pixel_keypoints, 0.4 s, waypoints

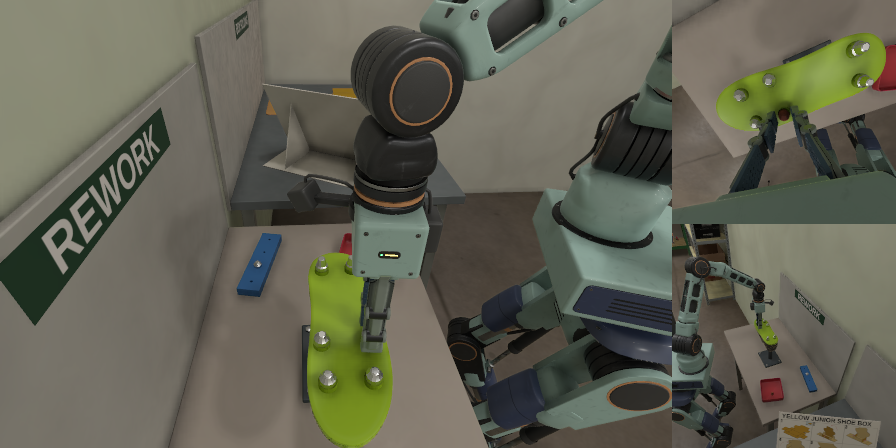R 43 122 420, -2 81 58, 3 -58 81, 26. Base. Camera 576, 2 -81 -58

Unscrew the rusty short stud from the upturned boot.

R545531496524665505545630488 B500500500
